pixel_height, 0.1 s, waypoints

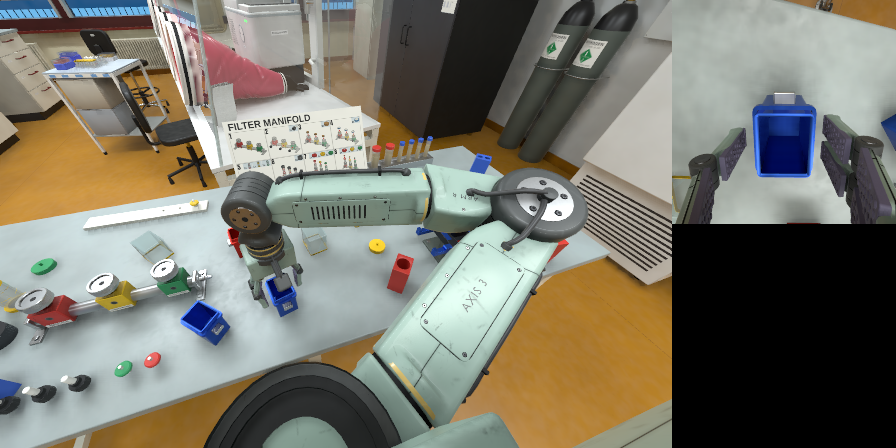R -123 473 265, 0 100 0, -87 0 -50, 70. Base. Head -17 46. Camera 549, 0 72 70, 100 0 0

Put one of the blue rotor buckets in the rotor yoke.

R279286076500500500459 B500500500 E500500
